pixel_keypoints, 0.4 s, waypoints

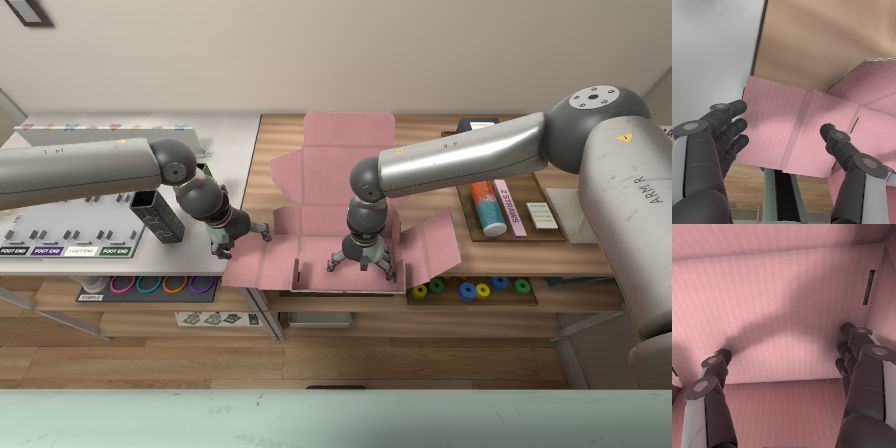R 59 108 754, 0 56 83, 100 1 -1, 125, tips 0 -72 145, 23 71 147, 0 70 146, -23 71 147. L -222 45 753, 9 41 91, 97 -23 1, 85, tips 0 52 145, 23 -50 147, 0 -51 147, -23 -50 147. Base. Head 0 56. Camera 1563, 0 -56 -83

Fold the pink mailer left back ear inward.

R526531515498566513548566513t500512503i500494502m500493501r500493503 L400449592439474580399498573t500500500i500499500m500500500r500499500 B500500500
